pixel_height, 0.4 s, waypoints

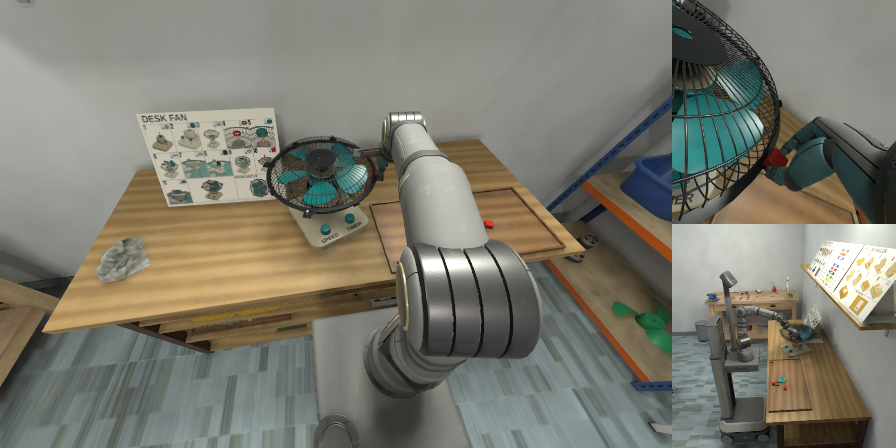R 123 404 486, 0 100 2, 15 -1 99, 8, tips 14 25 104, 13 53 105, 5 38 53. Base. Head -9 53. Camera 607, 0 79 61, 100 0 0

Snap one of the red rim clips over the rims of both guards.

R379175195499500500492t503531485i506470484m500500500 B500500500
